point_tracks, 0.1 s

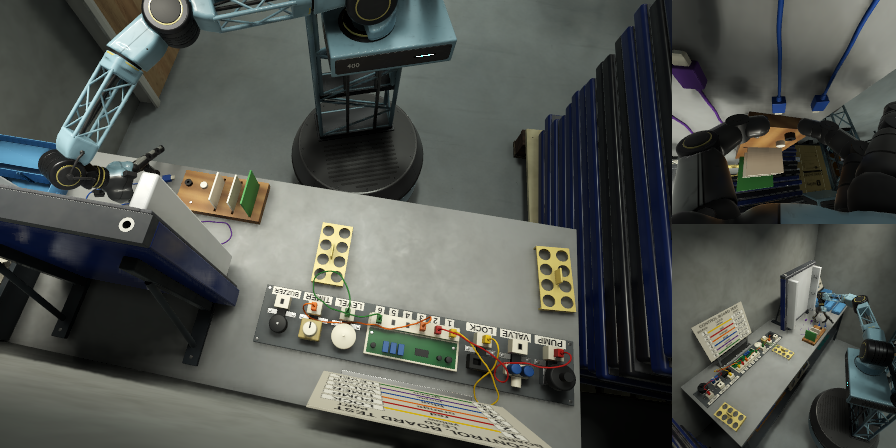R -534 -101 1237, 51 12 85, -18 -95 24, 34, tips 0 -30 158, 30 125 156, 0 27 160, -30 125 157. Base. Camera 1140, -3 -37 -93
0: (122.2, 181.8, 1.135)
1: (160.5, 198.2, 1.230)
2: (159.2, 181.7, 1.243)
3: (0.000, -0.030, 0.158)
4: (0.030, 0.125, 0.156)
5: (0.000, 0.027, 0.160)
6: (-0.030, 0.125, 0.157)
base: (0.000, 0.000, 0.000)

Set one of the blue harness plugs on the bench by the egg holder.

0: (123.5, 183.1, 1.139)
1: (161.3, 199.2, 1.236)
2: (159.9, 182.7, 1.248)
6: (-0.030, 0.125, 0.156)
